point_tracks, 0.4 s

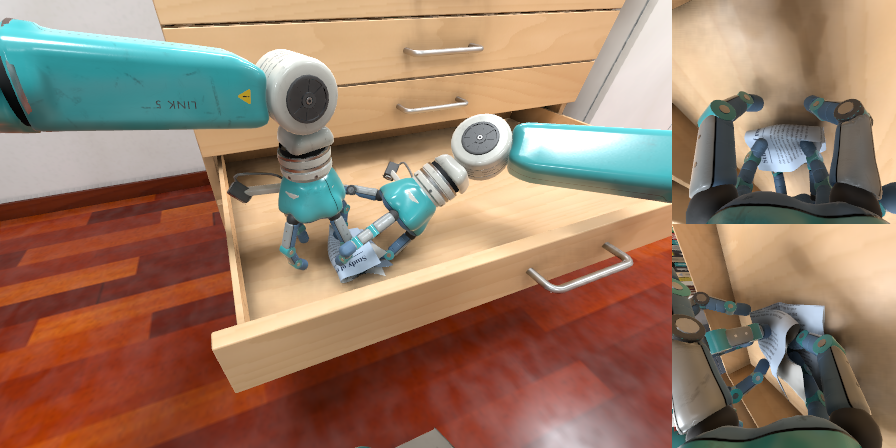R 29 32 442, -74 60 29, 60 79 -11, 103, tips 0 -102 102, 14 0 123, 0 14 123, -101 0 104. L -22 33 425, 9 76 64, -74 -38 55, 59, tips 0 36 123, 36 0 123, 0 -36 123, -35 0 123. Camera 607, 0 -77 -64
0: (420.3, 193.8, 0.408)
1: (329.9, 212.0, 0.449)
2: (379.5, 277.4, 0.436)
3: (0.000, -0.102, 0.102)
4: (0.014, 0.000, 0.123)
5: (0.000, 0.014, 0.123)
6: (-0.101, 0.000, 0.104)
10: (307.2, 173.5, 0.348)
11: (301.5, 234.7, 0.447)
12: (340.4, 257.6, 0.403)
13: (0.000, 0.036, 0.123)
14: (0.036, 0.000, 0.123)
15: (0.000, -0.036, 0.123)
16: (-0.035, 0.000, 0.123)

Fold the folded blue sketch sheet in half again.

0: (420.0, 194.6, 0.409)
1: (329.5, 212.5, 0.450)
2: (379.4, 278.3, 0.436)
3: (0.000, -0.103, 0.102)
4: (0.015, 0.000, 0.124)
5: (0.000, 0.015, 0.123)
6: (-0.101, 0.000, 0.103)
10: (310.6, 176.9, 0.348)
11: (304.3, 234.5, 0.450)
12: (341.6, 259.9, 0.406)
13: (0.000, 0.036, 0.124)
14: (0.037, 0.000, 0.123)
15: (0.000, -0.036, 0.122)
16: (-0.037, 0.000, 0.124)
